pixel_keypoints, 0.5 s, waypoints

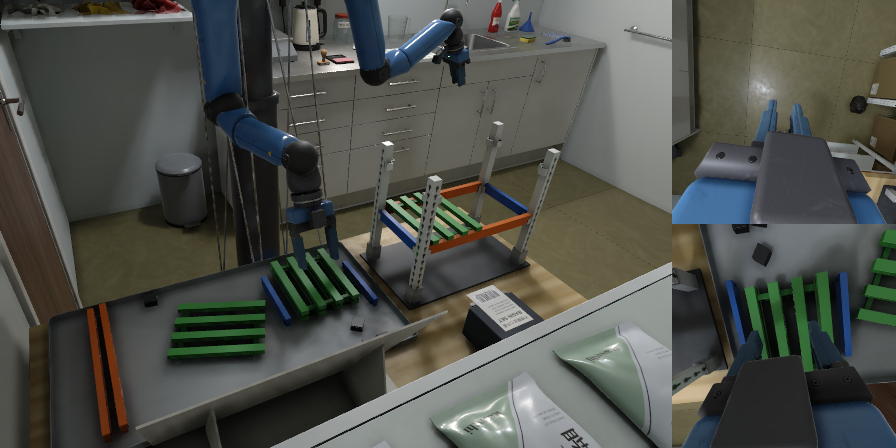R -39 76 1028, 16 96 23, -88 24 -40, 68. L 444 -518 1681, 29 67 68, 44 54 -72, 22. Base. Camera 730, 5 -83 -56

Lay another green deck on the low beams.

R468486517494556511459571511 L617239500624288500617283500 B500500500
